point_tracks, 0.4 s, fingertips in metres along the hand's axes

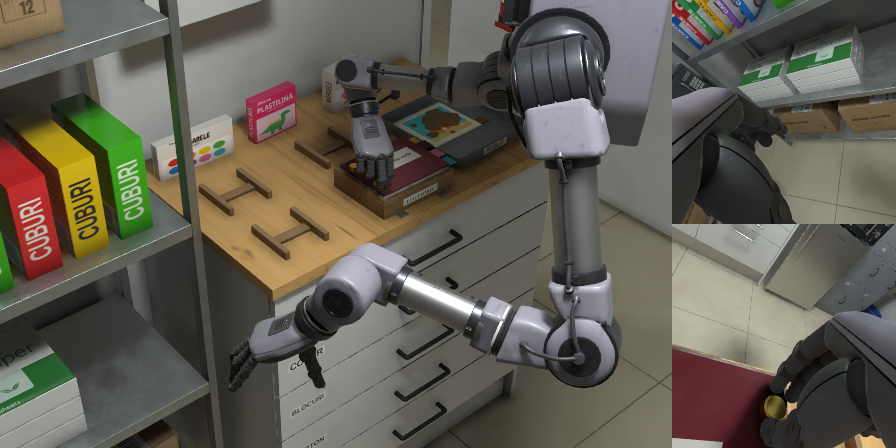R 90 -94 2095, 0 81 59, 30 56 -77, 23, tips 15 28 125, 22 66 125, 5 66 125, -11 40 66, -27 38 59. L -83 225 1483, 0 81 59, 98 13 -18, 96, tips 15 12 123, 26 -105 124, 5 -106 125, -16 -106 122, -40 -102 103. Base. Camera 1239, 0 -81 -59
0: (379.6, 129.1, 2.024)
1: (374.7, 173.2, 2.111)
2: (381.4, 183.8, 2.078)
3 thumb: (0.015, 0.028, 0.125)
4 index: (0.022, 0.066, 0.125)
5 middle: (0.005, 0.066, 0.125)
6 ring: (-0.011, 0.040, 0.066)
7 little: (-0.027, 0.038, 0.059)
10: (276.5, 313.3, 1.412)
11: (317.4, 380.0, 1.472)
12: (242.1, 368.0, 1.493)
13 thumb: (0.015, 0.012, 0.123)
14 index: (0.026, -0.105, 0.124)
15 middle: (0.005, -0.106, 0.125)
16 ring: (-0.016, -0.106, 0.122)
17 little: (-0.040, -0.102, 0.103)
base: (0.000, 0.000, 0.000)

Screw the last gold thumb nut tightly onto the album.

0: (379.9, 129.8, 2.026)
1: (375.9, 174.5, 2.110)
2: (381.5, 183.4, 2.083)
3 thumb: (0.015, 0.029, 0.125)
4 index: (0.021, 0.061, 0.125)
5 middle: (0.005, 0.058, 0.125)
10: (276.8, 313.5, 1.412)
11: (317.8, 380.1, 1.473)
12: (242.5, 368.1, 1.493)
